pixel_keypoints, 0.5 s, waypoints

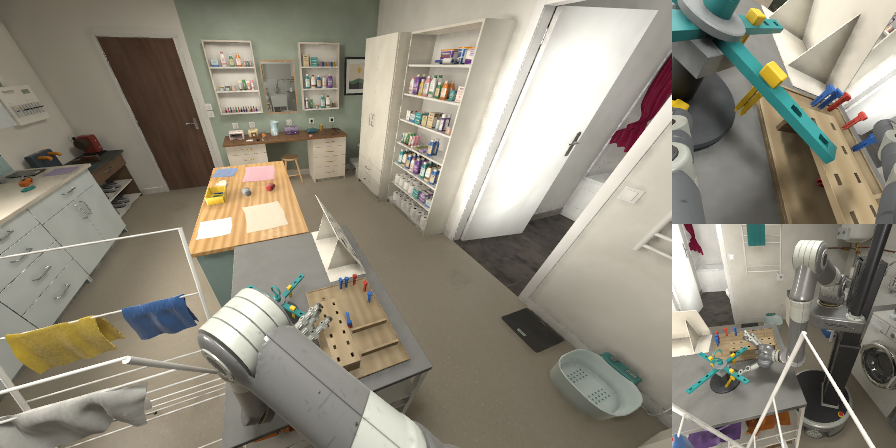R -140 361 830, 21 -36 91, 81 -46 -37, 152, tips 0 -93 176, 30 119 162, 0 91 178, -30 125 157. Base. Camera 1737, 0 -81 -58

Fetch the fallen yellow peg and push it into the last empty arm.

R448671541445643534478623537t500500500i500506494m500501500r500499501 B500500500
